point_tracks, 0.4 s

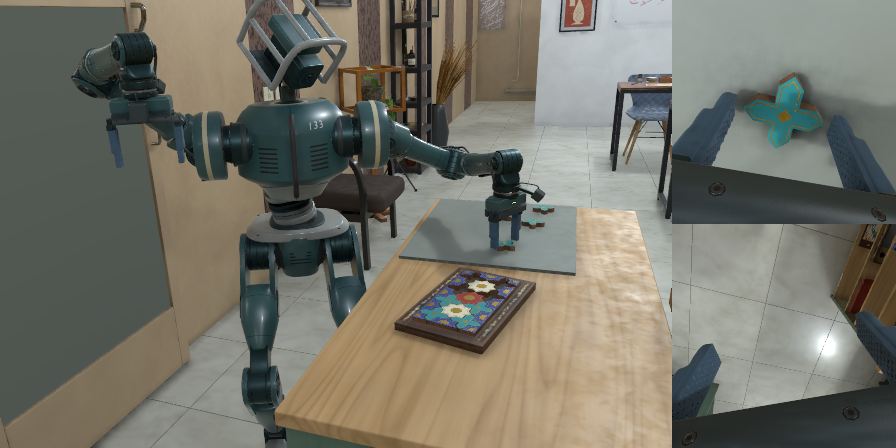R -370 -130 1148, 5 94 32, 99 -8 8, 110. L 443 41 1512, 7 95 32, -80 24 -55, 74. Base. Camera 1384, -5 -94 -32
0: (139.7, 96.6, 1.109)
1: (116.0, 160.1, 1.142)
2: (182.5, 155.4, 1.153)
10: (505.1, 194.8, 1.474)
11: (492.3, 243.5, 1.485)
12: (515.1, 234.2, 1.538)
base: (0.000, 0.000, 0.000)

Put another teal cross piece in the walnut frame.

0: (139.5, 96.5, 1.109)
1: (115.8, 160.1, 1.142)
2: (182.4, 155.3, 1.153)
10: (505.1, 194.7, 1.474)
11: (497.4, 241.4, 1.497)
12: (510.3, 236.1, 1.526)
